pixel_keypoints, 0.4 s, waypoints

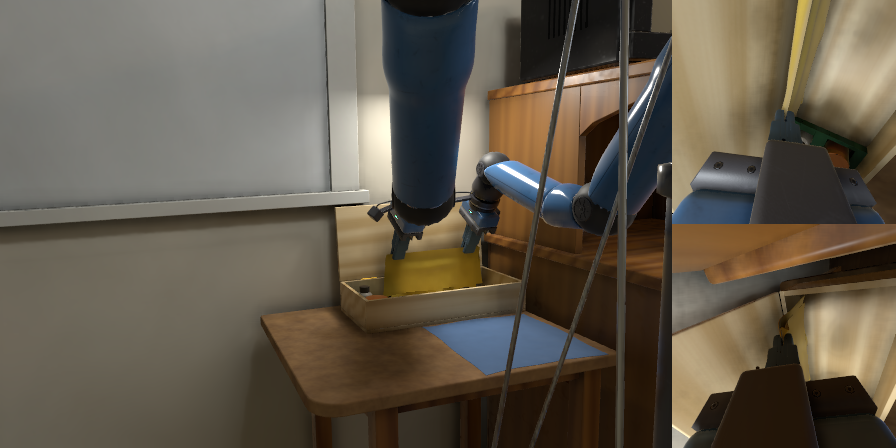R 326 56 1322, -12 80 58, 28 59 -76, 2. L 147 68 1267, -11 81 58, 27 59 -76, 2. Base. Camera 1107, -3 -99 -14

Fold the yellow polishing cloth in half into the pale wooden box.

R649501485637564472640569475 L574510485569580475567575472 B500500500
